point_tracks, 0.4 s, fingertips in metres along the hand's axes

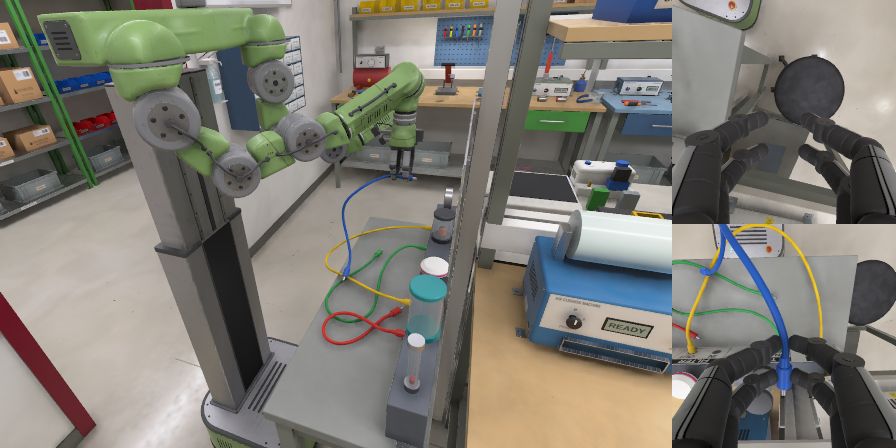R 188 -142 1011, 4 85 52, 34 -50 79, 3, tips 19 -8 147, 18 12 147, -18 12 145, -18 -13 145. L 250 -198 1326, 5 85 52, 6 -52 85, 30, tips 18 23 147, 18 -23 146, -18 -23 146, -18 23 147. Base. Camera 681, -5 -85 -52
0: (402.6, 132.8, 0.948)
1: (399.4, 175.5, 1.001)
2: (401.0, 172.3, 1.020)
3 thumb: (0.019, -0.008, 0.147)
4 index: (0.018, 0.012, 0.147)
5 middle: (-0.018, 0.012, 0.145)
6 ring: (-0.018, -0.013, 0.145)
10: (402.8, 139.6, 1.263)
11: (400.5, 168.0, 1.347)
12: (401.8, 173.2, 1.304)
13 thumb: (0.018, 0.023, 0.147)
14 index: (0.018, -0.023, 0.146)
15 middle: (-0.018, -0.023, 0.146)
16 ring: (-0.018, 0.023, 0.147)
base: (0.000, 0.000, 0.000)

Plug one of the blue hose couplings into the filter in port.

0: (402.6, 132.0, 0.947)
1: (399.5, 174.5, 1.002)
2: (400.9, 171.8, 1.018)
3 thumb: (0.019, 0.032, 0.116)
4 index: (0.018, -0.042, 0.099)
5 middle: (-0.018, -0.036, 0.105)
6 ring: (-0.018, 0.035, 0.105)
10: (402.8, 139.5, 1.263)
11: (400.4, 168.0, 1.347)
12: (401.8, 173.2, 1.304)
14 index: (0.018, -0.024, 0.146)
15 middle: (-0.018, -0.024, 0.146)
16 ring: (-0.018, 0.024, 0.147)
